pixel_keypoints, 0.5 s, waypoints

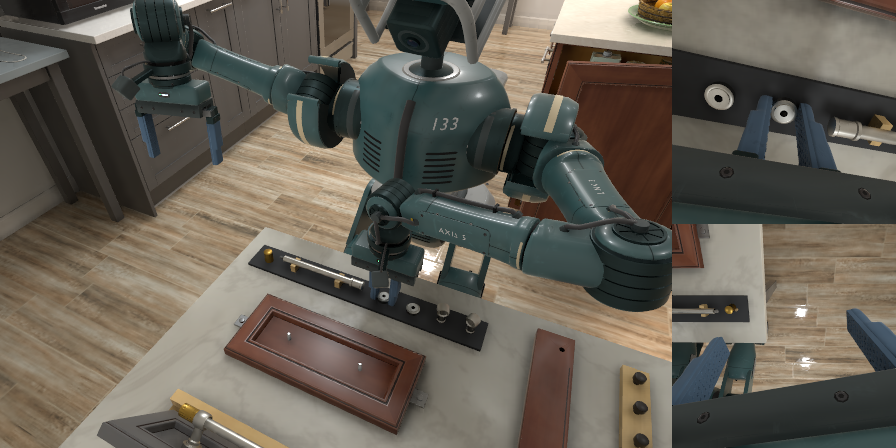R -260 -122 750, 0 84 54, -97 -14 20, 110. L 86 127 784, 2 75 66, -89 -29 35, 23. Base. Camera 627, -2 -76 -65

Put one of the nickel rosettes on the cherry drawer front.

R335287500 L539526468527595470545606473 B500500500
